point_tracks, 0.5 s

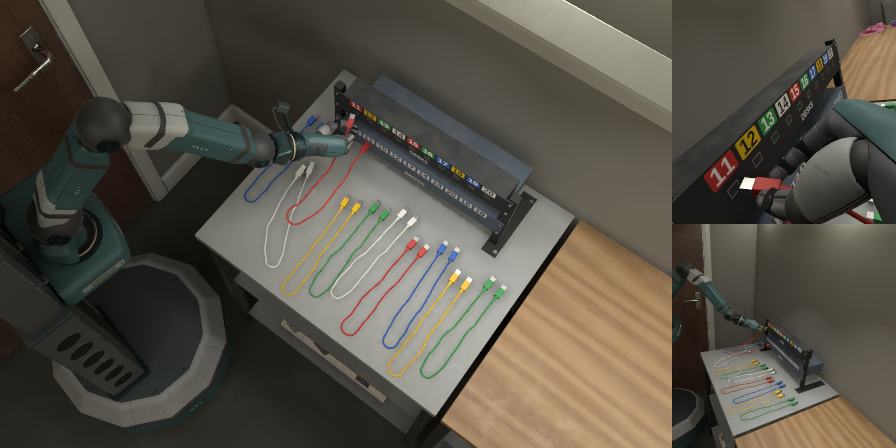R 29 -222 1687, 46 -50 73, 86 45 -24, 3, tips 16 33 124, 16 57 126, 7 45 62. Base. Camera 2480, -1 -38 -92
0: (322.6, 148.5, 1.600)
1: (343.2, 124.0, 1.690)
2: (351.9, 128.2, 1.685)
3: (0.016, 0.033, 0.124)
4: (0.016, 0.057, 0.126)
5: (0.007, 0.045, 0.062)
base: (0.000, 0.000, 0.000)

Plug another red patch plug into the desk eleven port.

0: (322.4, 148.4, 1.600)
1: (343.7, 124.3, 1.690)
2: (351.2, 128.0, 1.685)
3: (0.016, 0.042, 0.122)
4: (0.017, 0.049, 0.124)
5: (0.007, 0.044, 0.063)
